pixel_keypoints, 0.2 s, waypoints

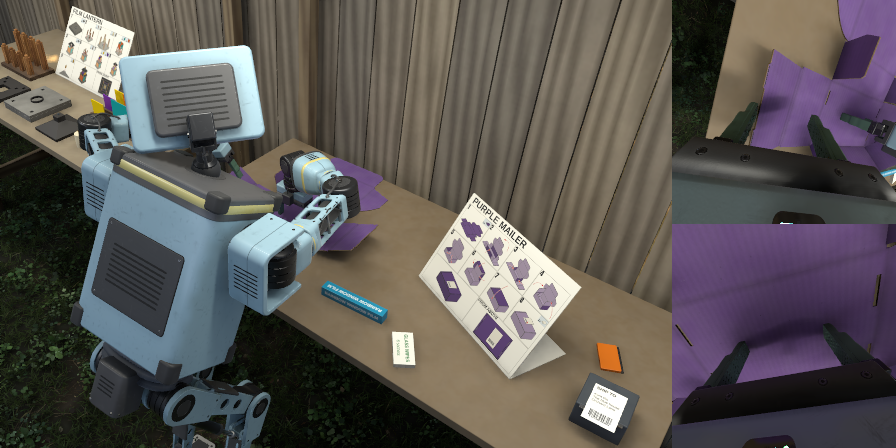R -135 -23 2118, -4 78 63, 81 39 -43, 104. L -355 -167 2188, 40 70 59, 80 5 -60, 71. Base. Camera 1324, 4 -78 -62

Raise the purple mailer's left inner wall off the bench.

R458450504442483505474505503 L380372490408413486392417485 B500500500
